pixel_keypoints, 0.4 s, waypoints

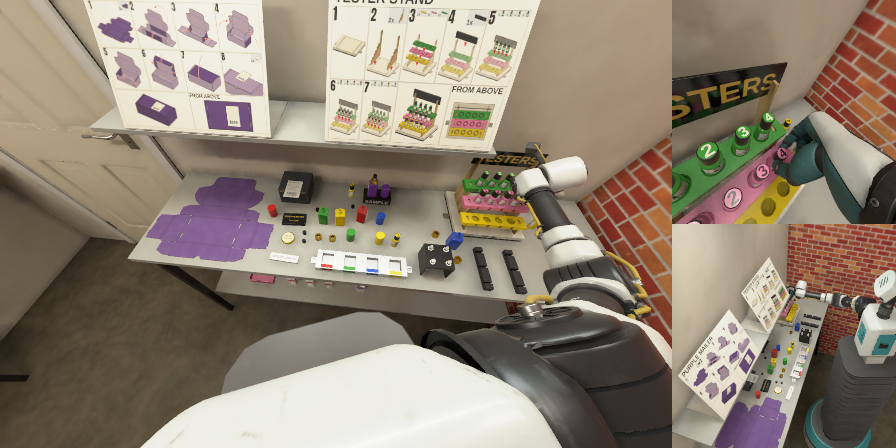R 625 -96 750, -8 35 93, 93 -30 20, 6, tips 15 31 124, 15 60 125, 7 45 63, -10 42 56, -22 41 51. Base. Head -14 55. Camera 711, 0 -57 -82

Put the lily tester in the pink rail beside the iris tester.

R720426501680458499688454502t500495500i500505500m500499500r500500500l500500500 B500500500
